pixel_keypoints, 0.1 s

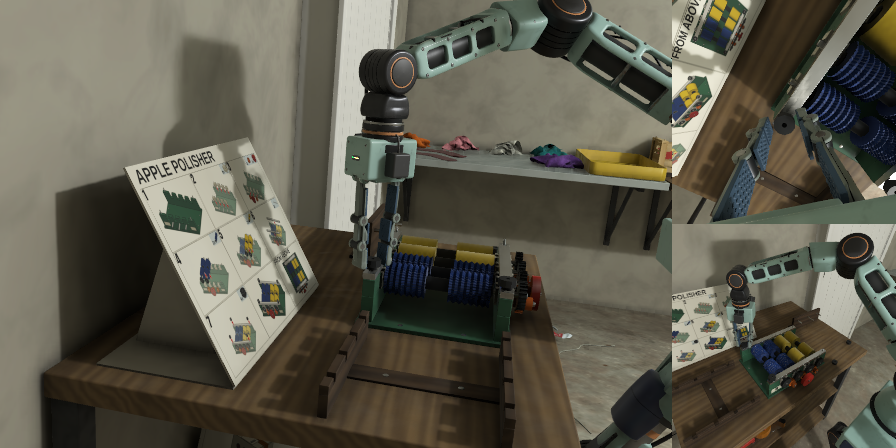R 58 45 1038, -7 97 23, 81 -8 58, 36. Base. Camera 400, 7 -97 -23

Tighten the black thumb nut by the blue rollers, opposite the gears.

R542430500526544504544538496 B500500500
